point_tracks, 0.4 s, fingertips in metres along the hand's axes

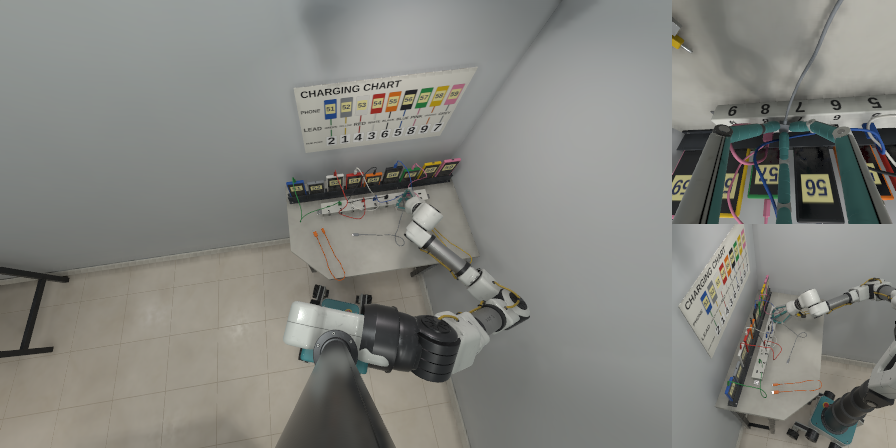R 314 -120 1148, -3 -32 95, -89 -43 -17, 11, tips 0 -14 199, 11 9 199, -7 4 198. Base. Camera 1077, 0 -36 -93
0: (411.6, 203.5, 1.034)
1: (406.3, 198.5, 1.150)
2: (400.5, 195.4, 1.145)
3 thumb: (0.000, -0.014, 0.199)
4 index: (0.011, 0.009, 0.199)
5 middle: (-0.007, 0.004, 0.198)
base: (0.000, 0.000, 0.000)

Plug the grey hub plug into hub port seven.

0: (411.7, 203.5, 1.034)
1: (407.7, 199.2, 1.152)
2: (399.2, 194.7, 1.144)
3 thumb: (0.000, -0.020, 0.199)
4 index: (0.018, 0.010, 0.199)
5 middle: (-0.017, 0.010, 0.199)
